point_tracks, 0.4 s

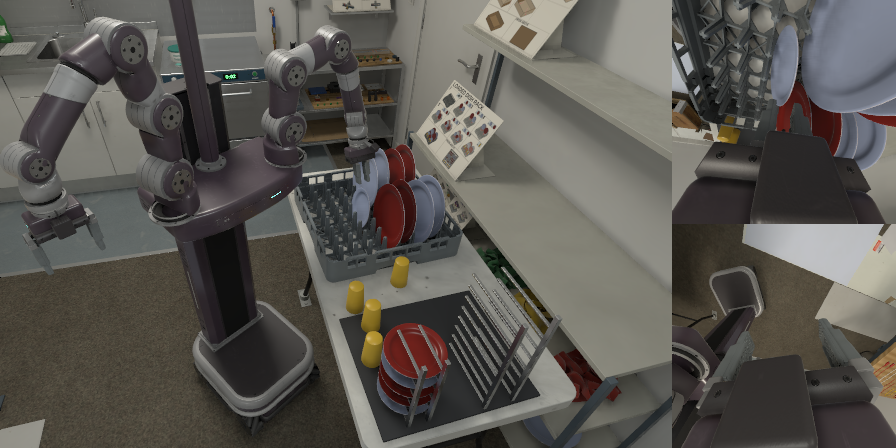R -548 63 898, -3 77 64, -70 44 -56, 94. L 95 -161 1533, 13 88 46, 91 -29 30, 22. Base. Camera 1083, 3 -76 -65
0: (50.6, 208.2, 0.821)
1: (100.6, 240.6, 0.931)
2: (43.9, 267.1, 0.866)
10: (358.1, 145.6, 1.478)
11: (366.9, 176.3, 1.539)
12: (356.4, 179.4, 1.526)
base: (0.000, 0.000, 0.000)

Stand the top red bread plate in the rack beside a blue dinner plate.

0: (50.8, 208.2, 0.821)
1: (100.7, 240.6, 0.930)
2: (44.0, 267.1, 0.866)
10: (366.1, 153.4, 1.427)
11: (373.5, 187.6, 1.472)
12: (362.4, 190.0, 1.447)
